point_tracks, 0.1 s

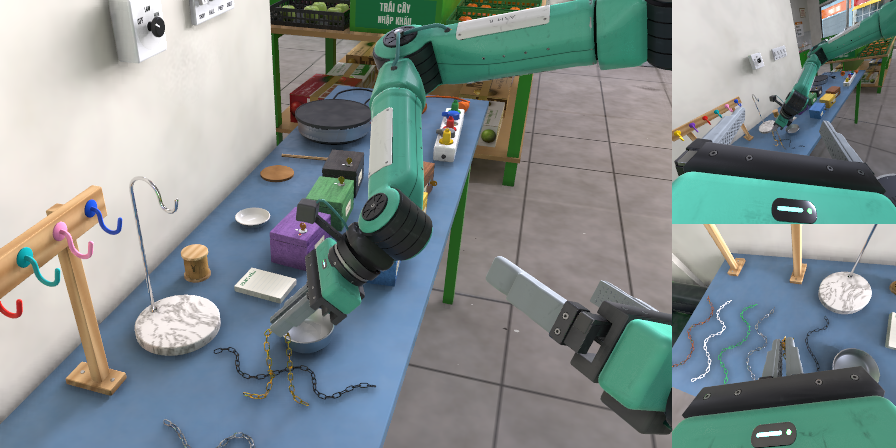R -74 133 833, -71 64 30, -10 -51 86, 6. L 171 49 469, -41 -39 82, 84 19 51, 110. Camera 689, 0 -86 -51
0: (344.0, 267.0, 0.797)
1: (280.5, 328.1, 0.822)
2: (280.0, 315.5, 0.844)
10: (701.3, 382.4, 0.370)
11: (612.0, 298.2, 0.502)
12: (499.2, 274.0, 0.436)

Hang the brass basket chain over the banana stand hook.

0: (335.9, 230.2, 0.793)
1: (274.3, 297.1, 0.809)
2: (271.8, 288.1, 0.826)
10: (701.4, 382.3, 0.370)
11: (612.0, 298.2, 0.502)
12: (499.3, 274.0, 0.436)
